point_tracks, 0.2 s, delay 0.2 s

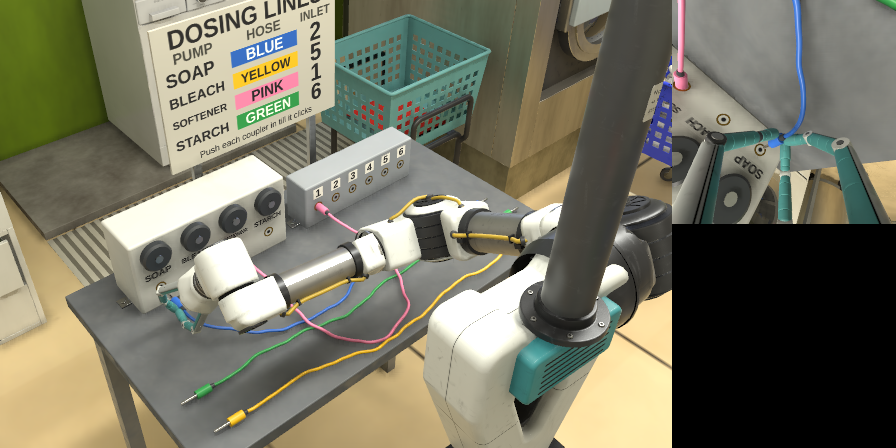R -287 158 1346, -41 32 85, -61 59 -52, 8, tips 0 -15 198, 1 6 196, -8 7 199. Base. Camera 1024, 0 -78 -63
0: (196.4, 293.0, 1.244)
1: (185.5, 303.5, 1.354)
2: (174.6, 313.3, 1.339)
3: (0.000, -0.015, 0.198)
4: (0.001, 0.006, 0.196)
5: (-0.008, 0.007, 0.199)
base: (0.000, 0.000, 0.000)

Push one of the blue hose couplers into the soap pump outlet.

0: (189.0, 285.8, 1.254)
1: (181.0, 296.3, 1.366)
2: (167.1, 308.4, 1.347)
3: (0.000, 0.006, 0.191)
4: (-0.015, -0.009, 0.187)
5: (0.015, -0.009, 0.187)
